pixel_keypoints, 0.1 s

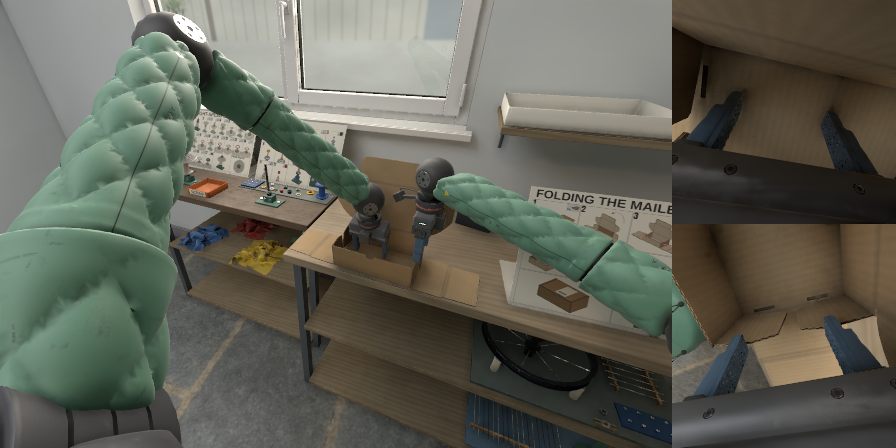R 230 68 802, -1 87 49, 45 -43 78, 77. L 108 81 921, 12 70 70, 89 23 -38, 79. Base. Camera 1327, 0 -85 -52

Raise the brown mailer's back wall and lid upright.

R591482508579552513587527504 L532502508549548508519535507
